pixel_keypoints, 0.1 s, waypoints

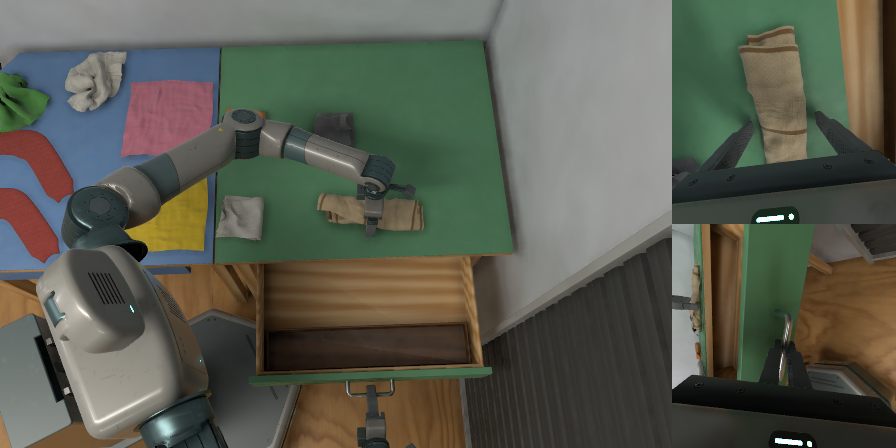R 94 452 1570, -3 -54 84, 2 84 54, 12. L 97 -32 1621, -1 34 94, -7 94 -34, 115. Base. Camera 2357, 1 -34 -94

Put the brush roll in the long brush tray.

R537805500534745502534754499 L536458502532517502535449502 B500500499
